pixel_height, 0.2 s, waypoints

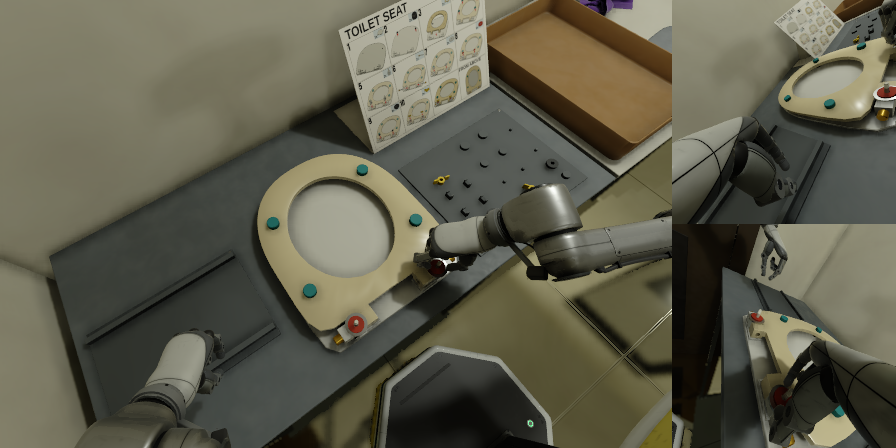R 182 666 237, -6 100 -7, -99 -5 11, 17, tips 16 28 122, 18 75 123, 7 48 69, -11 46 62. L -225 606 51, 0 100 0, 7 0 -100, 5, tips 16 -35 135, 17 -65 135, 7 -47 81, -11 -43 71. Base. Camera 711, -4 89 46, 100 4 0

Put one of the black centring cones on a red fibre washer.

R437267045500500500506t499495500i499504500m500500507r500499506 L217362105500500500499t500500500i500500500m500500500r500500500
